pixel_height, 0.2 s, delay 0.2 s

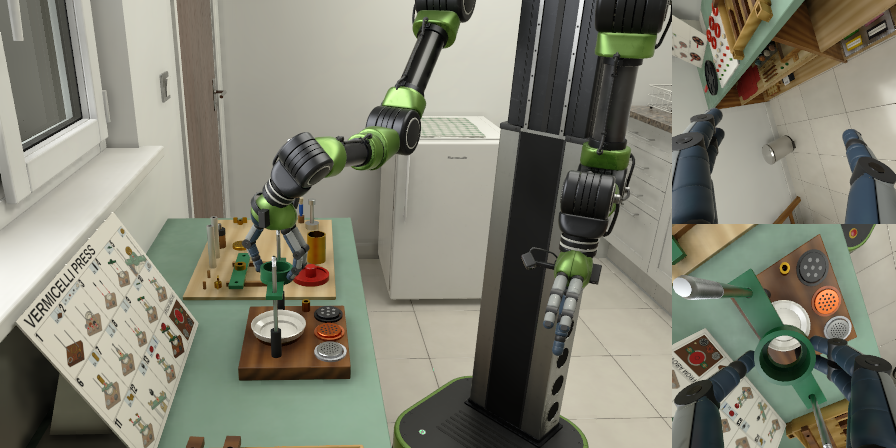R -111 505 1034, 2 100 1, 93 -2 -37, 55, tips 0 -37 145, 12 35 146, -12 36 146. L 365 516 819, -34 70 -63, 33 71 62, 126, tips 0 75 145, 12 -74 147, -12 -74 147. Base. Camera 683, 0 37 93, 100 -1 0

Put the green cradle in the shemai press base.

R276294119500500500485t500517497i500486497m500486498 L557334168500500500500m500499500 B500500500
